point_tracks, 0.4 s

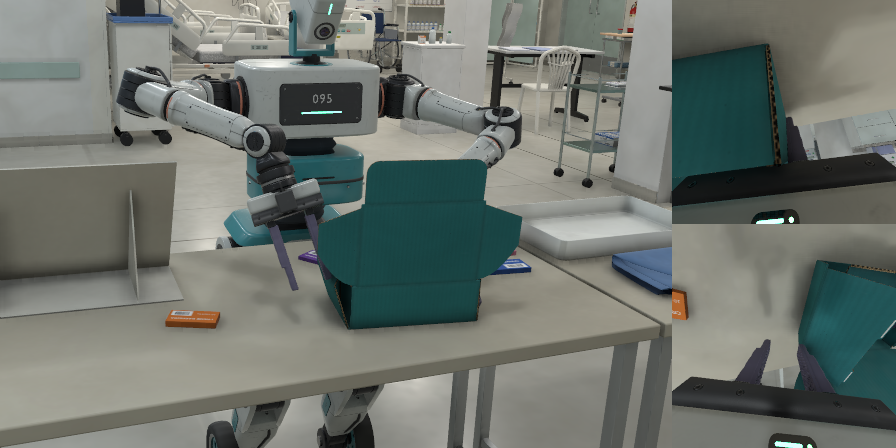R -46 97 1435, 32 95 -3, 94 -31 12, 50. L 254 144 1520, 16 82 -55, 98 -4 22, 9. Base. Camera 607, 3 -96 -29
0: (287.8, 213.3, 1.438)
1: (290.3, 283.6, 1.430)
2: (327.6, 271.1, 1.439)
10: (454.4, 246.5, 1.587)
11: (477.1, 299.1, 1.523)
12: (462.5, 300.1, 1.517)
base: (0.000, 0.000, 0.000)

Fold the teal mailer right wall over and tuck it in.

0: (303.7, 209.2, 1.440)
1: (313.1, 278.8, 1.435)
2: (349.1, 262.6, 1.441)
10: (453.2, 251.5, 1.591)
11: (475.5, 303.3, 1.525)
12: (461.8, 304.2, 1.519)
